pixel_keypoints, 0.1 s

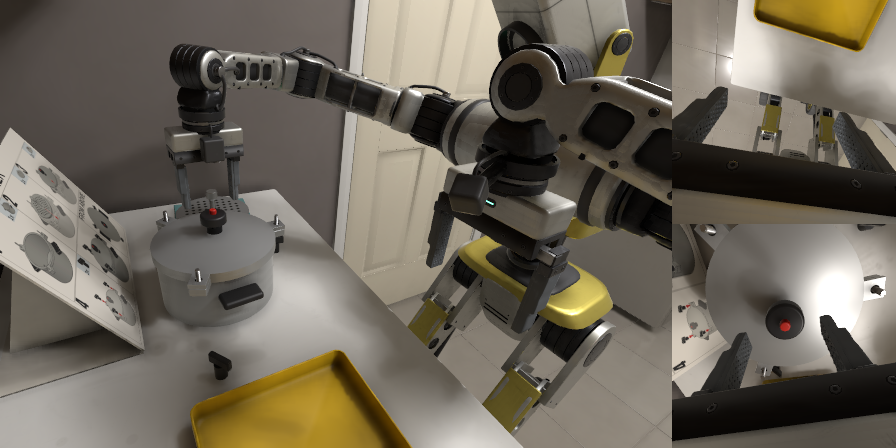R -219 -48 653, -7 87 49, 82 -23 53, 72. L 153 67 411, -7 87 49, -52 -45 72, 110. Base. Camera 501, 7 -87 -49

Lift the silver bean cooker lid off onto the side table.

R368355500348465500400450501 L669439500 B500500500
